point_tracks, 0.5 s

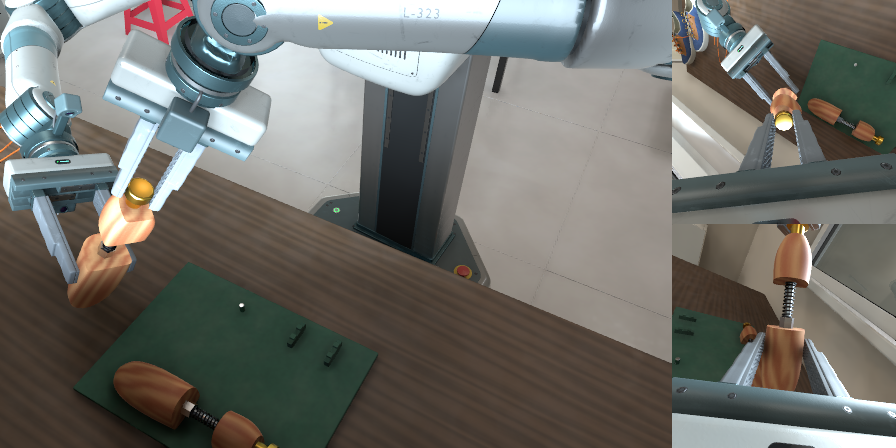R -286 49 710, 51 75 -42, -75 15 -65, 57. L -199 -36 599, -53 51 67, 85 36 40, 27. Base. Camera 748, 1 -67 -74
0: (67.2, 191.2, 0.760)
1: (129.9, 257.6, 0.735)
2: (65.9, 269.9, 0.685)
10: (181.8, 112.6, 0.519)
11: (162.3, 196.3, 0.609)
12: (117.1, 178.7, 0.590)
base: (0.000, 0.000, 0.000)

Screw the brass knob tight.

0: (67.0, 191.0, 0.760)
1: (125.8, 257.9, 0.732)
2: (70.0, 268.6, 0.688)
10: (181.2, 113.8, 0.518)
11: (142.1, 197.1, 0.596)
12: (139.6, 180.6, 0.604)
